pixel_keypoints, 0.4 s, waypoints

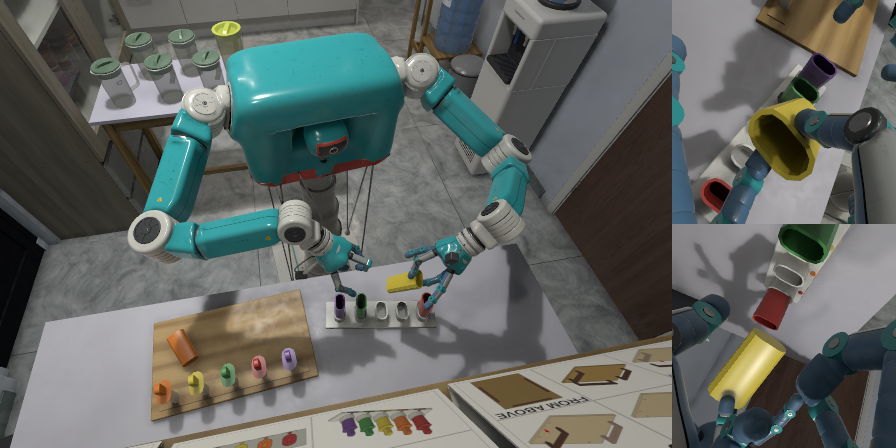R 52 113 830, 62 54 56, 32 -83 46, 57, tips 0 -50 123, 19 0 91, 0 20 124, -19 0 91. L 184 123 807, -70 60 38, -70 -51 -50, 21, tips 0 18 123, 76 0 122, 0 -16 123, -77 0 121. Base. Camera 1732, 0 -57 -82

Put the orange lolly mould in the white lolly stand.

R450551473474608499487567489t500500500i500500500m500501500r500500500 L598523494563579513571584498t500488494i499500500m500517491r502500501 B500500500
